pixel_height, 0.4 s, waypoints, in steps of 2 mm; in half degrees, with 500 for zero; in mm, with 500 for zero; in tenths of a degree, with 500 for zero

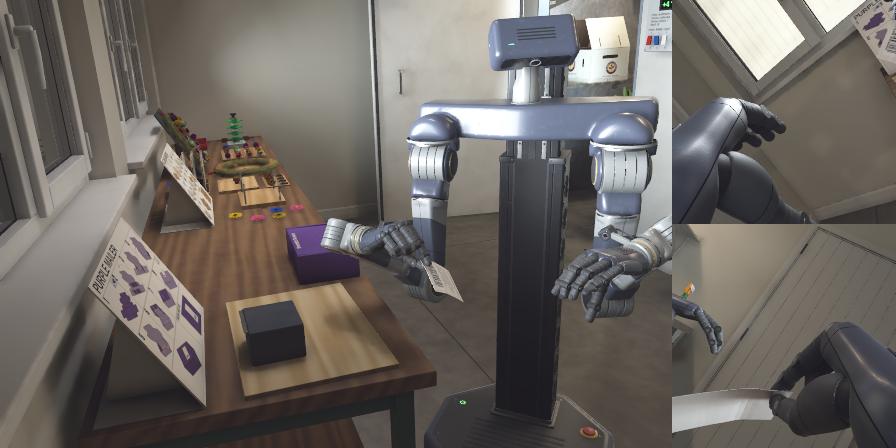R 143 413 1018, 56 51 -65, 33 -86 -38, 0, tips 14 41 123, 17 51 125, 6 45 63, -10 43 56, -22 42 51. L 390 458 897, -60 74 -30, 67 67 33, 90, tips 14 6 125, 21 -99 125, 4 -99 125, -12 -100 121, -28 -99 105. Base. Camera 1346, -2 30 95, 100 7 0

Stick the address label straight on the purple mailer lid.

R428262466500499500500t504510496i502488495m500500500r500500500l500500500 L575301444500500500499t500500500i500500500m500500500r500500500l500500500 B500500500
